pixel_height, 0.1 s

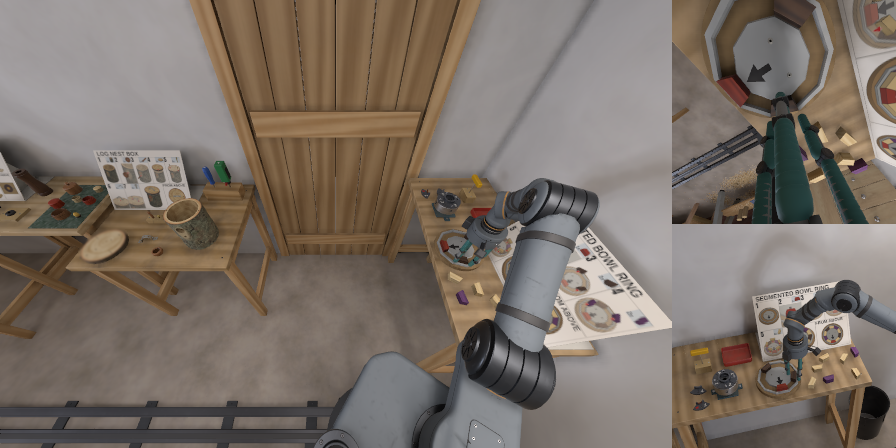R 492 765 446, 0 100 1, 98 0 20, 46. Base. Camera 822, 0 78 63, 100 0 0

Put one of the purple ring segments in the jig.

R466260074500502500500 B500500500
